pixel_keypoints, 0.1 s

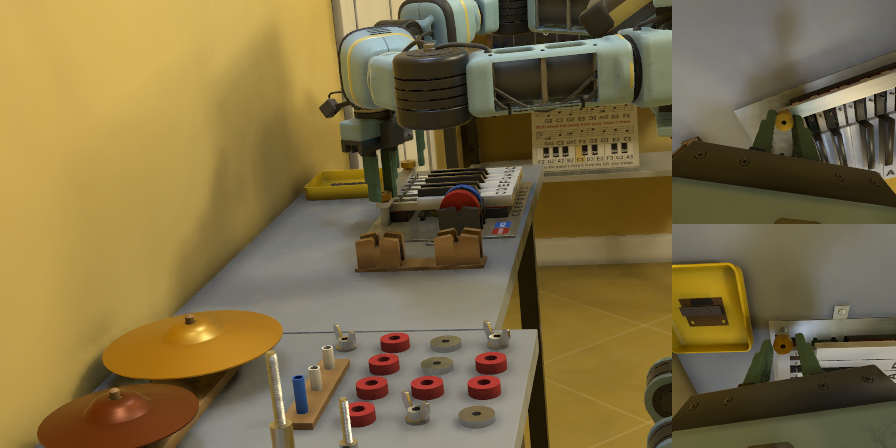R 127 -112 1953, 11 96 27, 99 -9 -8, 32. L 73 -51 1752, 11 96 26, 74 -25 63, 23. Base. Camera 468, -11 -96 -26

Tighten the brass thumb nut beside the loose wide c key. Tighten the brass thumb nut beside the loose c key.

R564301500558407494584398507 L538338500553447498538454501
